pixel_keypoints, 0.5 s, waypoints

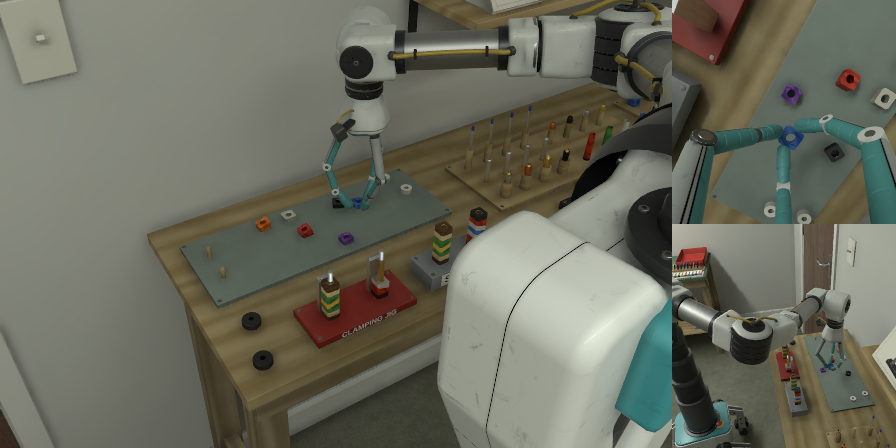R 44 -39 1157, 0 82 57, -51 -49 70, 17, tips 0 -8 199, 17 9 200, -16 9 200. Camera 748, -1 -79 -62

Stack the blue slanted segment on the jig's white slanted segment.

R560408352550522356541511349t500501500i496499499m505498498
